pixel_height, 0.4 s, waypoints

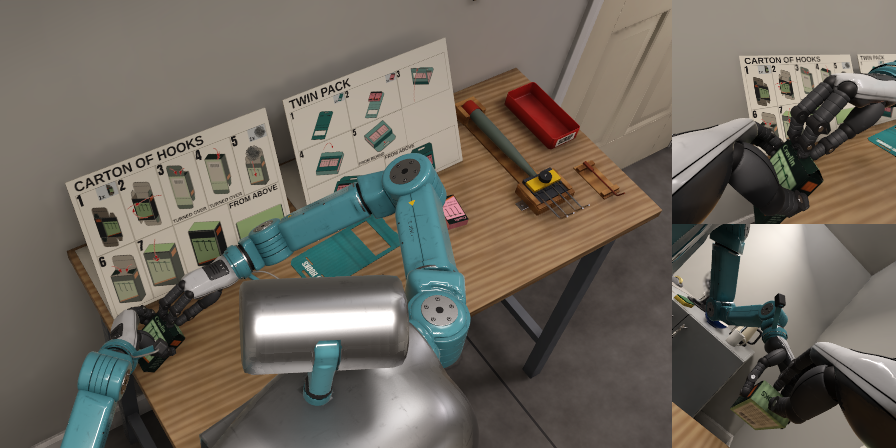R -155 1408 855, -54 77 -35, -65 -64 -41, 9, tips 15 35 124, 21 59 125, 5 59 125. L -182 1442 841, 54 77 34, 53 0 -85, 58, tips 15 -10 124, 21 -83 126, 3 -83 125. Base. Camera 1567, 7 79 61, 100 -9 0

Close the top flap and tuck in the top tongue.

R170317170509500486491t501514495i500491498m500496499 L160334125500500500486t503468494i500519497m500513498 B499501500
